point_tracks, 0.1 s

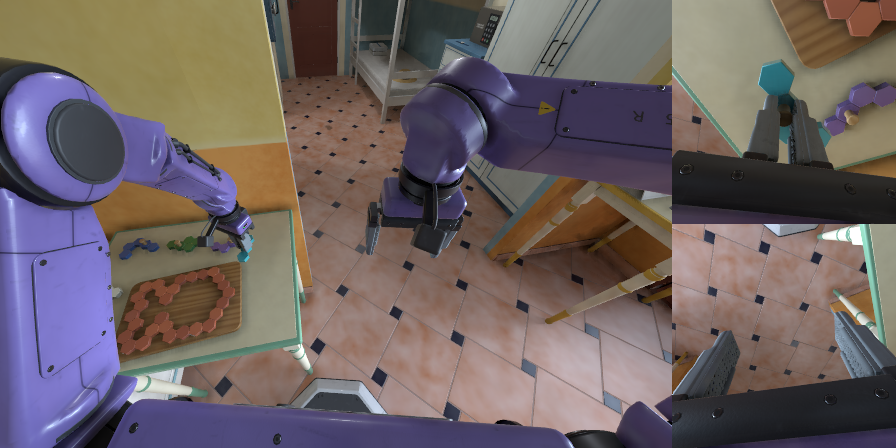R 109 36 370, 0 65 76, -100 -4 4, 94. L -267 58 646, 0 64 76, -91 -31 26, 15. Base. Camera 617, 0 -65 -76
0: (422.5, 189.2, 0.279)
1: (435.9, 246.3, 0.368)
2: (366.3, 243.1, 0.372)
10: (227.2, 215.3, 0.555)
11: (237.8, 241.2, 0.651)
12: (247.5, 245.2, 0.642)
base: (0.000, 0.000, 0.000)

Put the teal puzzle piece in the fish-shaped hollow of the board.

0: (422.6, 189.3, 0.279)
1: (436.0, 246.3, 0.368)
2: (366.4, 243.1, 0.372)
10: (199.6, 235.4, 0.513)
11: (217.6, 260.9, 0.607)
12: (222.7, 264.2, 0.600)
